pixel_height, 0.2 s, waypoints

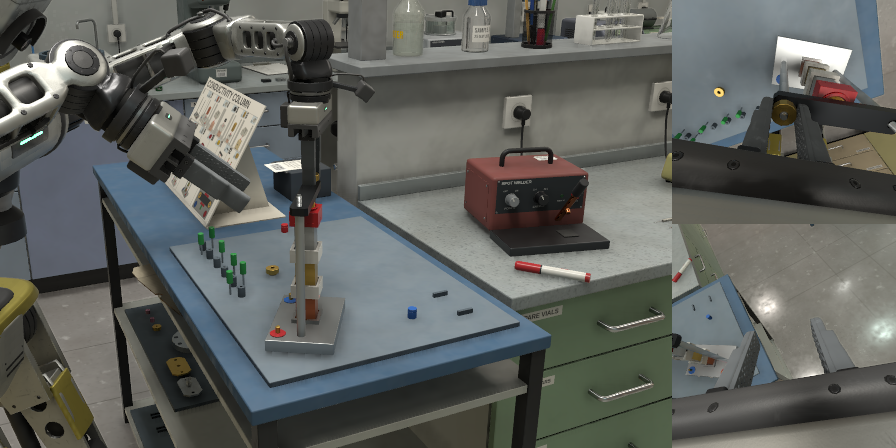R -110 263 826, 78 62 8, 11 0 -99, 55. L -39 351 1188, 0 100 0, -18 0 -98, 24. Base. Camera 607, 0 34 94, 100 0 0

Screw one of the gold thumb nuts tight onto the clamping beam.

R236190343500500501500 L310173255500582500494 B500500500
